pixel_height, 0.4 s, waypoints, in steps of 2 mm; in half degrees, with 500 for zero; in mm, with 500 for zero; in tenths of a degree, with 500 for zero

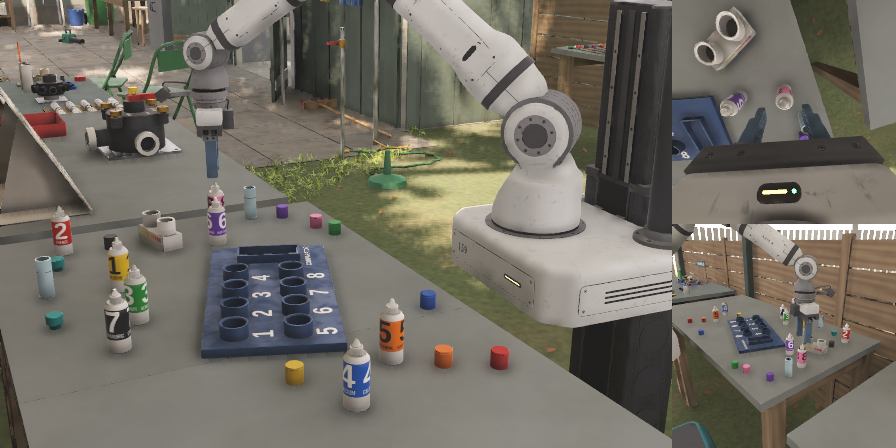R -241 423 1608, 0 100 0, -10 0 99, 52. Base. Camera 1383, 0 32 95, 100 1 0

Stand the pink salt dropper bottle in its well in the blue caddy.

R214193453500500500500 B500500500
